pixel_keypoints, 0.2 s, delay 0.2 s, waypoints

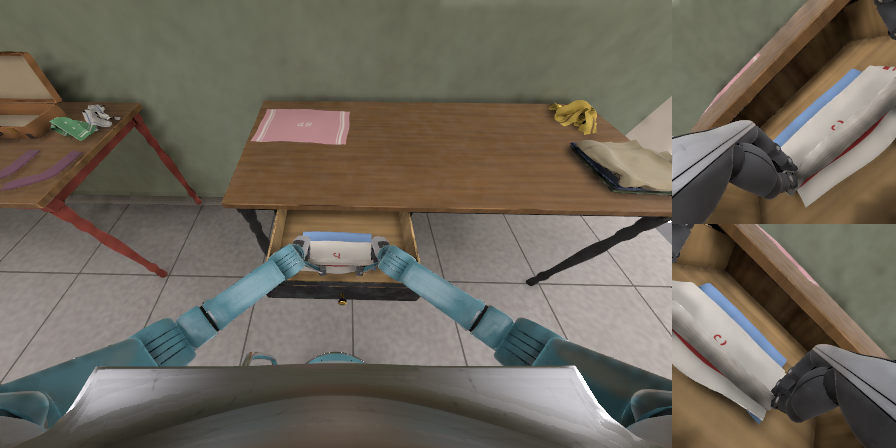R 133 118 759, 0 57 82, 2 -82 57, 0, tips 15 41 123, 22 50 126, 6 42 121. L -103 115 760, -1 56 83, -2 83 -56, 0, tips 13 -37 125, 22 -48 125, 5 -48 125. Base. Head 0 55. Camera 1399, 0 -57 -82

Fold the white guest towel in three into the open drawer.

R544526505538556504538548504t505534481i496473485m499495496 L465525505469556504469548504t507462480i495525485m501512493 B500500500 E500499
